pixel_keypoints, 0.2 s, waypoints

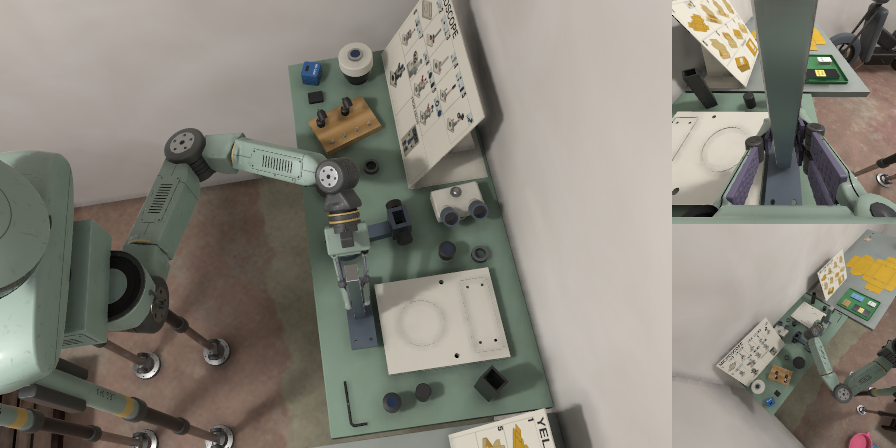R 41 146 1197, 15 98 9, -99 15 3, 24. Base. Camera 1295, -10 -42 -90

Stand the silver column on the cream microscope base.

R516515491534603491519606490
